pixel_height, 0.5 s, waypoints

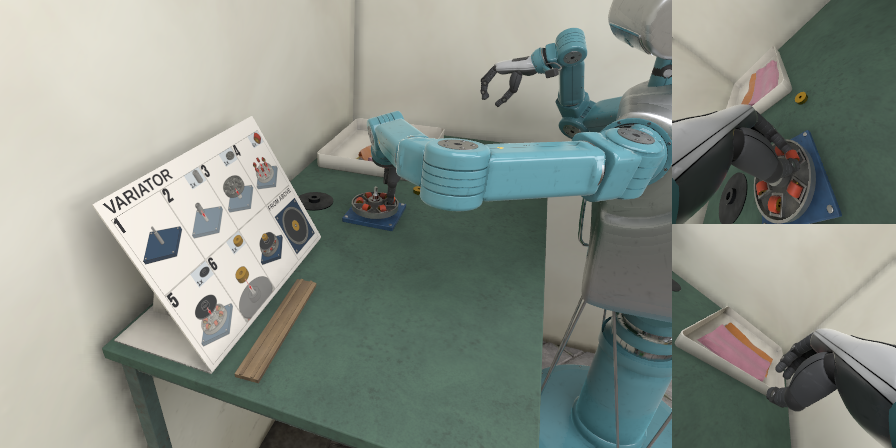R 429 361 1303, -29 94 19, -79 -35 51, 24, tips 15 27 124, 21 66 125, 4 66 125. L 128 511 1009, 0 100 0, -13 0 -99, 3, tips 16 -33 124, 16 -57 126, 7 -45 63. Base. Camera 565, 0 50 86, 100 0 0

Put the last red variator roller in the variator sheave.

R491097204t500500500m500499500 L390198046500500500498t502489497i502510496m500500500
